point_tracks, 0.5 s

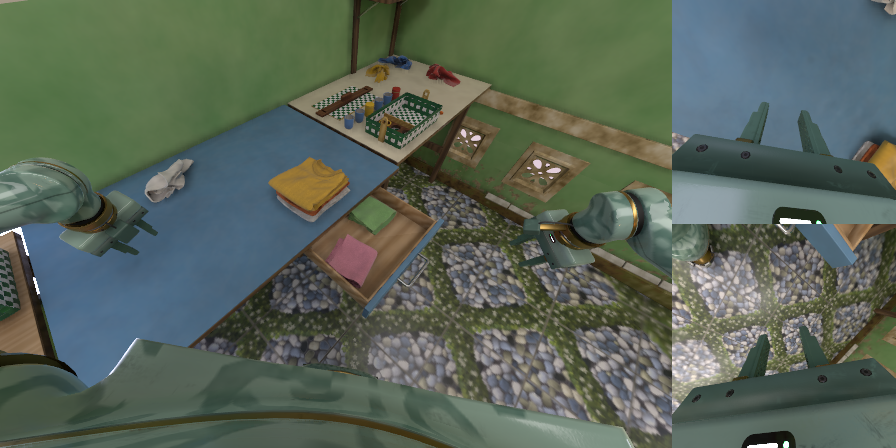R 450 69 543, -2 40 92, -10 -91 40, 42. L -438 37 504, -14 40 90, 45 -79 42, 42. Base. Head 9 54. Camera 1370, 0 -58 -81
0: (569.2, 233.8, 0.433)
1: (526.3, 264.2, 0.531)
2: (515.2, 239.4, 0.555)
10: (96.2, 216.4, 0.395)
11: (151.0, 228.3, 0.517)
12: (128.4, 250.9, 0.491)
base: (0.000, 0.000, 0.000)
head: (0.151, 0.949)

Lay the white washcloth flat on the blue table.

0: (568.4, 233.3, 0.434)
1: (525.8, 263.8, 0.531)
2: (514.7, 239.1, 0.556)
10: (96.6, 216.1, 0.397)
11: (151.3, 228.0, 0.519)
12: (128.7, 250.6, 0.492)
base: (0.040, 0.033, -0.017)
